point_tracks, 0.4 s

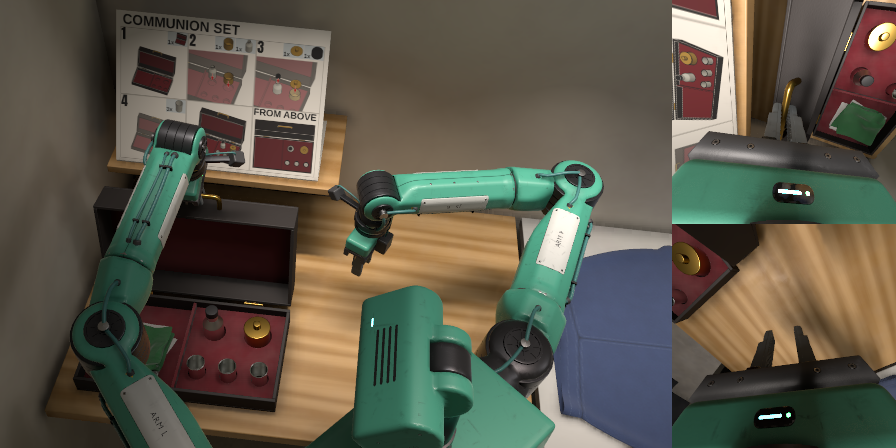R 52 80 1500, -12 63 76, 50 -63 60, 30. L -272 -56 1456, -2 40 92, -11 91 -40, 10. Base. Camera 1355, 6 -66 -75
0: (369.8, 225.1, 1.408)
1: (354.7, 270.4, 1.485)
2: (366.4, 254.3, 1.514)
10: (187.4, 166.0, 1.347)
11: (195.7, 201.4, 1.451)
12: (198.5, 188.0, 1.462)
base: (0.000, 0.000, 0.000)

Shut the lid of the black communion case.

0: (369.8, 225.0, 1.408)
1: (354.8, 270.4, 1.485)
2: (366.4, 254.3, 1.515)
10: (183.9, 174.8, 1.326)
11: (193.4, 206.5, 1.433)
12: (195.3, 197.0, 1.441)
